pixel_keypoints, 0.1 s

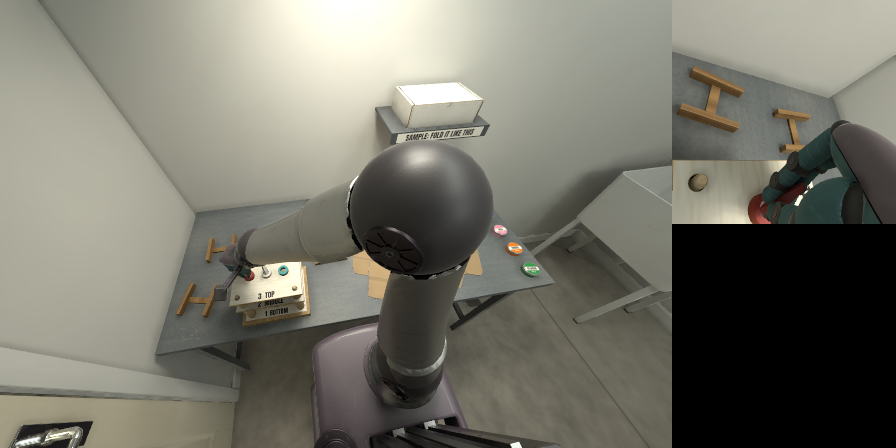R -257 137 635, 3 58 82, -90 -34 27, 0, tips 14 41 124, 24 51 125, 7 54 125, -10 43 56, -22 42 51. Base. Camera 787, 0 -63 -77

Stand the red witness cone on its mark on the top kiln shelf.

R397537516415574506406568508t503511496i498494497m499494497r500500500l500500500 B500500500
